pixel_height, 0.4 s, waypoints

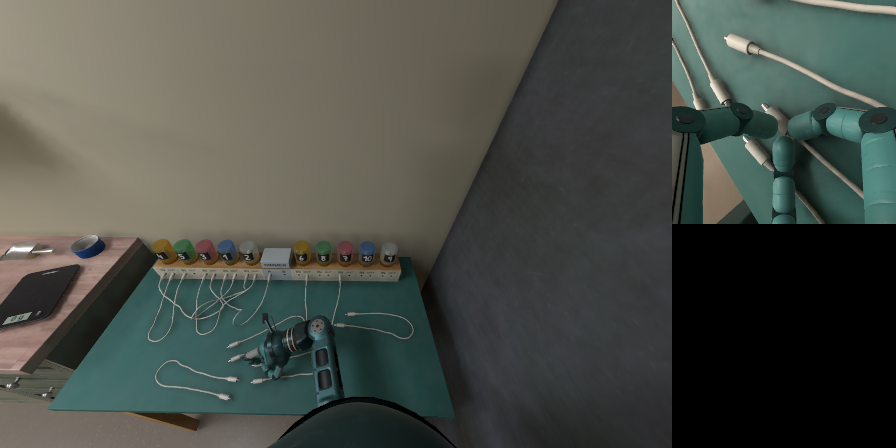R -230 791 226, -57 81 -11, 80 58 15, 11, tips 0 -15 135, 11 7 134, -11 7 134. Base. Head 17 43. Camera 801, 0 68 73, 100 0 0

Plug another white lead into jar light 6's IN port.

R261363003500500500499t500502501i499499502m500499502 B500500500 E499500
